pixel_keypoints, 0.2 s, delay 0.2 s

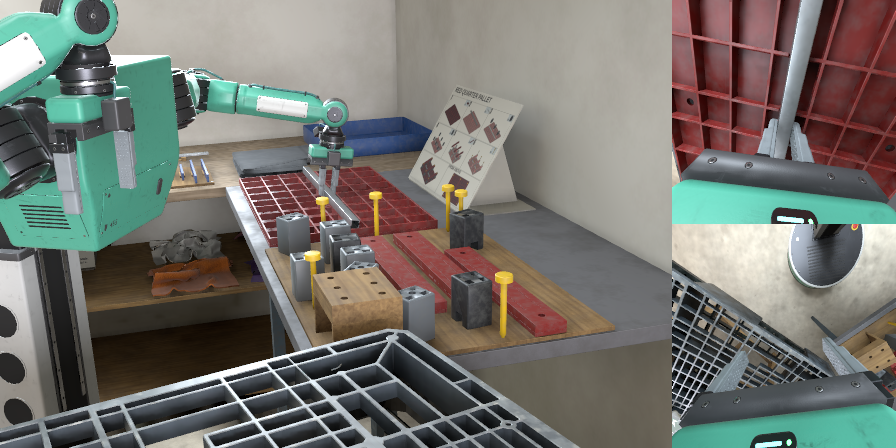R -287 -41 985, 4 96 29, 29 -29 91, 110. L -23 -86 2117, -9 96 26, 97 3 25, 20. Base. Camera 576, -4 -95 -29

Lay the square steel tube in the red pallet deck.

R253303500235470500293430500 L488387498494453499486454501 B500500500
